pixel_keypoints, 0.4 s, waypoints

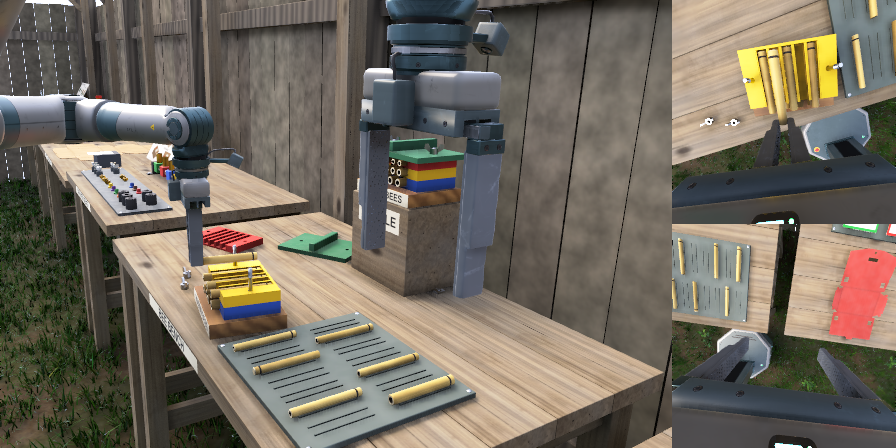R 73 30 532, -2 96 28, 51 25 -82, 128. L -278 67 1146, -2 96 28, 35 27 -90, 15. Base. Camera 495, 2 -96 -28

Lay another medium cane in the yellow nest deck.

R586351500533515500634586500 L357470501361560503359553499 B500500500
